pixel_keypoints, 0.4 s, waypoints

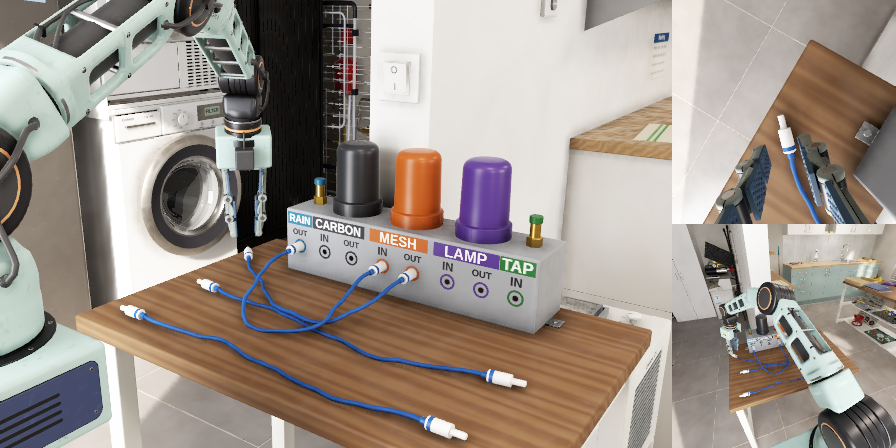R -166 -1 1298, -3 89 46, 99 -4 15, 32. Base. Camera 1209, 0 -96 -29

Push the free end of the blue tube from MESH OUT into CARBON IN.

R410450509397538510426535509 B500500500
